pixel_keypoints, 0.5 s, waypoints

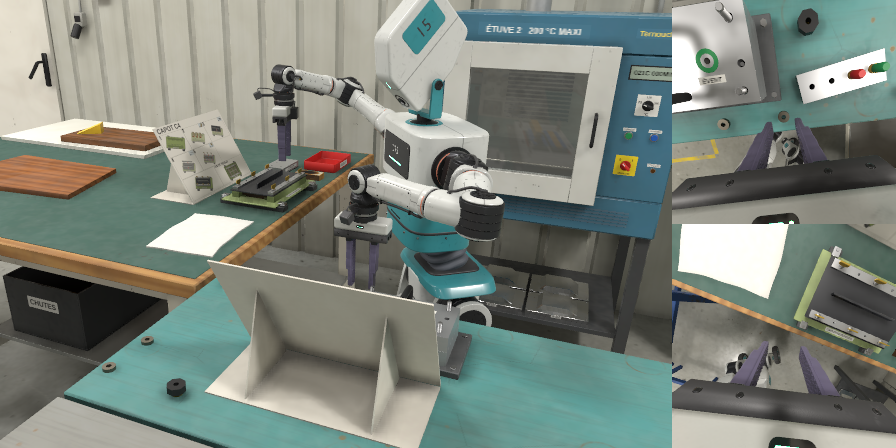R -170 -230 1934, -2 93 37, 14 -37 92, 57. L 62 139 1416, -1 93 37, -94 -14 32, 41. Base. Camera 1622, 1 -93 -37

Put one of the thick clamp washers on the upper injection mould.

R448342500 L525550516512613515535620515 B500500500
